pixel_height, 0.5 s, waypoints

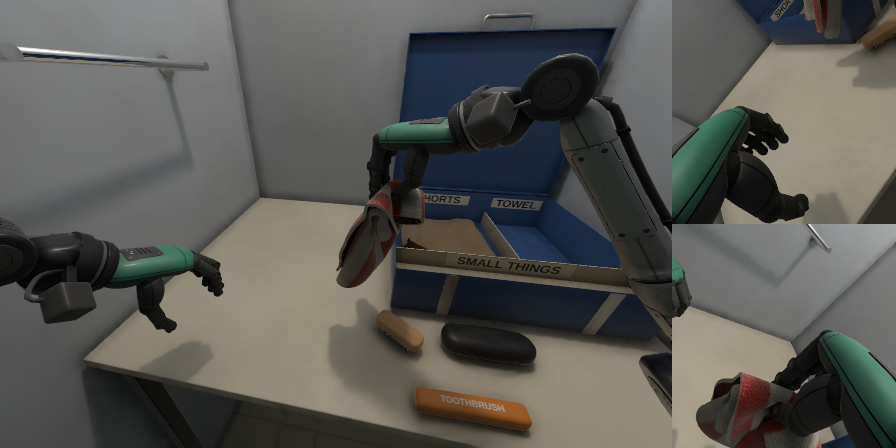R 65 151 355, -26 93 24, -71 -36 60, 7, tips 12 28 124, 22 48 125, 4 50 127, -13 48 123, -28 86 110. L -227 311 279, 7 99 11, -56 13 -82, 62, tips 15 -8 124, 21 -85 126, 4 -86 125, -13 -86 122, -28 -88 109. Base. Head 0 15. Camera 444, 0 50 87, 100 0 0

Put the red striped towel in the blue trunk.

R414175316504524507493t507537484i497480490m501487493r500499499l501501500 L192304133500500500501t500501500i500500500m500500500r500501500l500500500 B500500500
